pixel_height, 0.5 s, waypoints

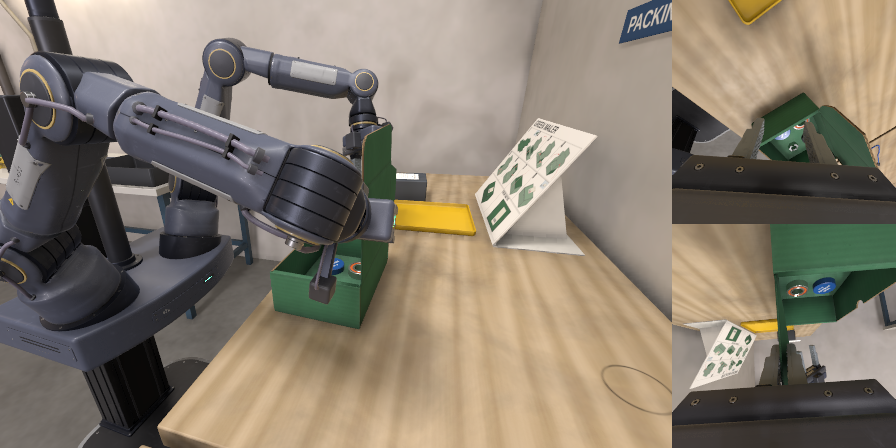R 40 196 451, 27 50 82, -95 0 31, 7. L 66 203 734, 2 92 -38, 60 -32 -73, 50. Base. Camera 359, -1 38 92, 100 2 0

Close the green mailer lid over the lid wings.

R364227163500501500493 L389179163483468523500
